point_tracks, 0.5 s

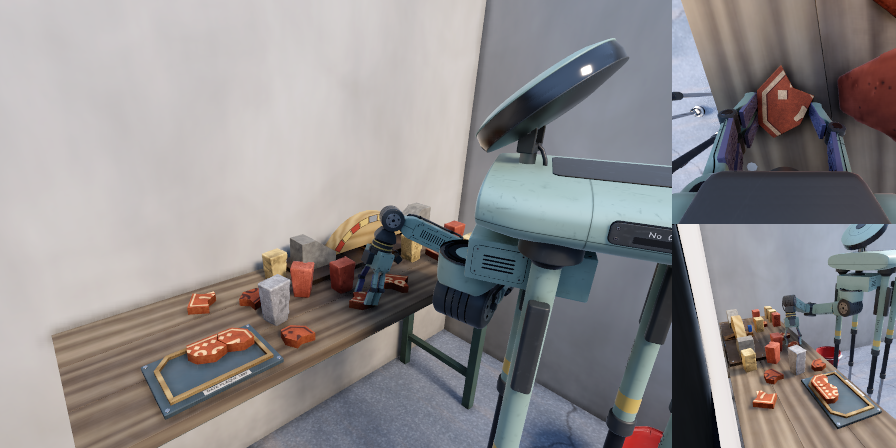R 90 212 1203, -30 93 20, -44 -32 84, 65. Base. Camera 657, 1 -93 -36
0: (377.0, 256.6, 1.179)
1: (371.7, 299.5, 1.167)
2: (357.5, 286.3, 1.239)
base: (0.000, 0.000, 0.000)

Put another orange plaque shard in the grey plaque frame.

0: (375.7, 243.0, 1.157)
1: (368.9, 285.6, 1.150)
2: (356.9, 274.3, 1.214)
